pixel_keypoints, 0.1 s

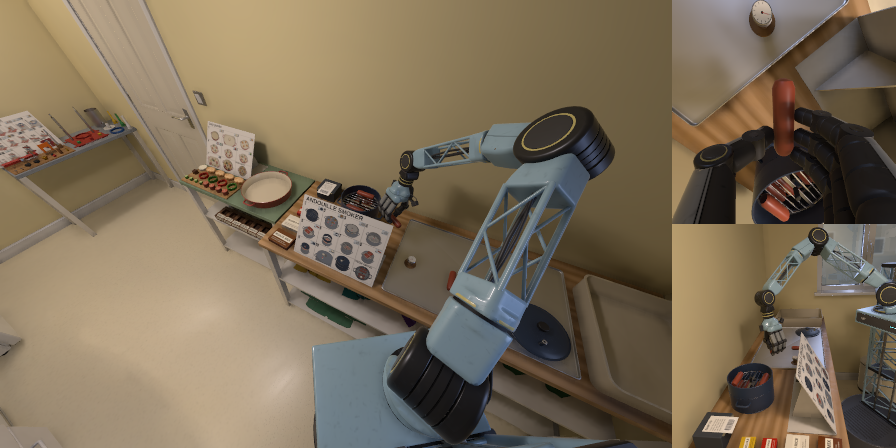R 261 -44 1055, -15 71 68, -91 17 -37, 23, tips 0 -24 176, 30 21 178, 0 22 178, -30 20 178. Base. Camera 933, 0 -67 -74

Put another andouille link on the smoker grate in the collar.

R553443526547473520542476522t500507498i500496499m500495499r500498499 B500500500
